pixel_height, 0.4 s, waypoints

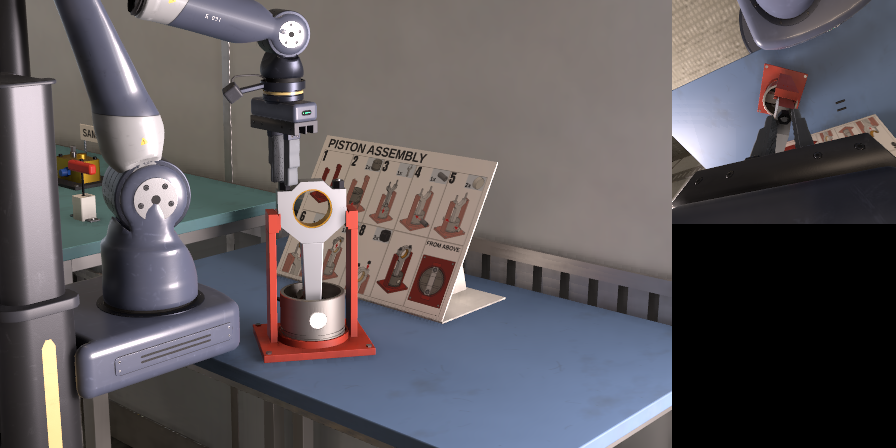R -82 340 1643, 0 100 0, -66 0 75, 23. Base. Camera 624, 0 25 97, 100 0 0

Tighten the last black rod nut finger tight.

R283173286500397500500 B500500500
